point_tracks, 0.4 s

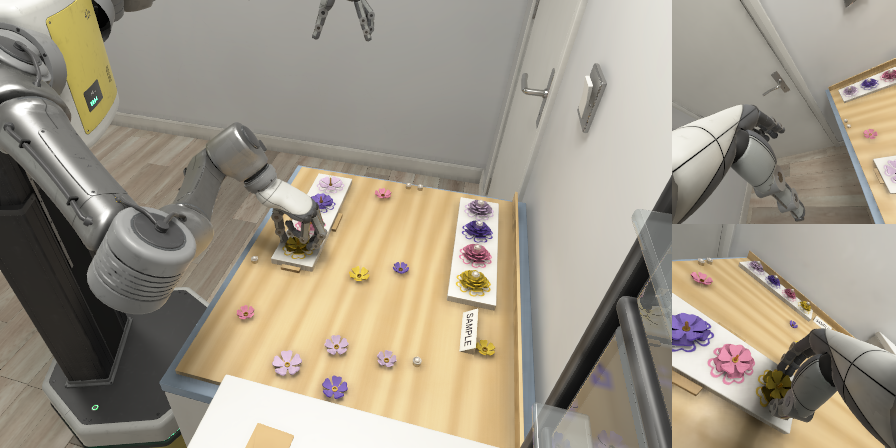R -77 31 979, -1 78 63, 96 18 -21, 42, tips 13 19 134, 25 77 135, 7 78 135, -11 43 69. L 14 -449 1117, -1 77 64, -100 4 -8, 104, tips 9 10 133, 25 -112 135, 6 -113 135, -11 -113 131. Base. Camera 702, 1 -77 -64
0: (295.6, 190.4, 0.903)
1: (284.0, 235.0, 0.986)
2: (312.3, 240.7, 0.973)
3: (0.013, 0.019, 0.134)
4: (0.025, 0.077, 0.135)
5: (0.007, 0.078, 0.135)
6: (-0.011, 0.043, 0.069)
10: (342.2, -22.4, 1.041)
11: (314.9, 33.8, 1.113)
12: (366.9, 33.1, 1.122)
13: (0.009, 0.010, 0.133)
14: (0.025, -0.112, 0.135)
15: (0.006, -0.113, 0.135)
16: (-0.011, -0.113, 0.131)
base: (0.000, 0.000, 0.000)

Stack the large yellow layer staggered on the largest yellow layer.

0: (295.5, 190.5, 0.903)
1: (282.9, 234.8, 0.986)
2: (313.6, 241.0, 0.972)
3: (0.013, 0.016, 0.134)
4: (0.025, 0.081, 0.135)
5: (0.007, 0.081, 0.135)
6: (-0.011, 0.043, 0.070)
10: (342.2, -22.4, 1.041)
11: (314.8, 33.8, 1.113)
12: (366.9, 33.1, 1.122)
